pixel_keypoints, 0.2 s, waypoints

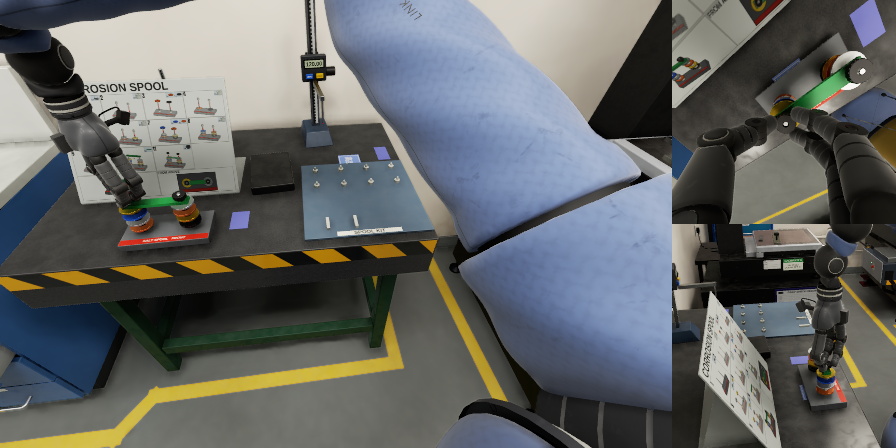R -459 -66 650, -1 72 69, 84 38 -39, 16, tips 0 -20 177, 15 18 178, -15 18 178. Base. Camera 531, 0 -72 -69

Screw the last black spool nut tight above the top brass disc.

R258377503288449502288457503t500510497i500489496m500494498 B500500500
